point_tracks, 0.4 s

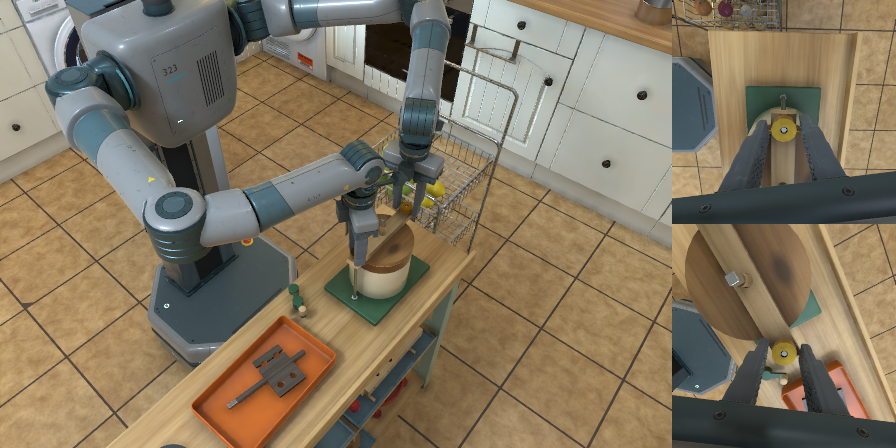R 47 62 1132, 0 67 74, 22 73 -65, 39. L 170 -42 1227, 1 67 74, 85 38 -36, 39. Base. Camera 1090, 0 -67 -75
0: (357.7, 214.3, 1.043)
1: (352.8, 241.1, 1.151)
2: (359.2, 261.4, 1.112)
10: (410.7, 168.0, 1.138)
11: (416.8, 210.1, 1.216)
12: (394.7, 201.0, 1.237)
base: (0.000, 0.000, 0.000)

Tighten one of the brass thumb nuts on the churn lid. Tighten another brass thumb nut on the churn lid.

0: (357.8, 214.3, 1.043)
1: (354.9, 247.7, 1.139)
2: (357.2, 254.5, 1.125)
10: (410.7, 167.9, 1.137)
11: (409.4, 206.9, 1.222)
12: (401.8, 203.9, 1.229)
